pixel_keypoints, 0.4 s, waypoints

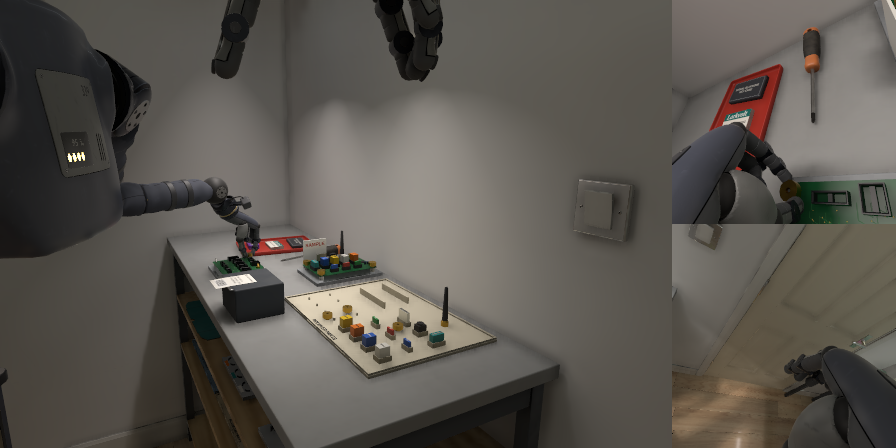R -10 -104 289, 0 98 22, 100 -2 6, 96, tips 15 -12 123, 21 106 124, 4 106 125, -13 107 122, -28 104 102. L -258 84 1355, -1 98 21, -58 17 -80, 7, tips 16 -31 124, 16 -62 125, 7 -45 63, -10 -43 56, -22 -42 51. Base. Camera 414, 0 -98 -21

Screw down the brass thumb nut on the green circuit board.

R482068500 L411481500409540507416540494t500490497i501510497m500500500r500500500l501500501 B500500500
